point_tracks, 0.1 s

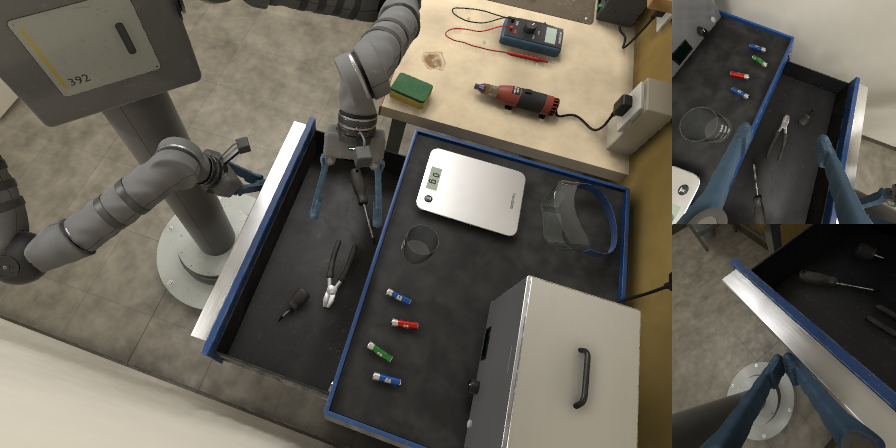R -185 -99 1005, 44 5 90, 59 74 -33, 0. L 19 -19 781, -9 84 54, -99 -12 3, 100. Camera 1707, 2 -43 -90
0: (223.5, 173.8, 0.897)
1: (255.1, 178.7, 1.008)
2: (259.6, 184.6, 1.001)
10: (352.4, 152.9, 0.716)
11: (313.3, 209.0, 0.782)
12: (377.7, 216.8, 0.779)

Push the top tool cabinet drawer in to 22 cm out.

0: (233.3, 177.0, 0.894)
1: (264.2, 181.7, 1.005)
2: (268.8, 187.6, 0.998)
10: (352.6, 153.0, 0.716)
11: (313.4, 209.0, 0.782)
12: (377.8, 216.9, 0.779)
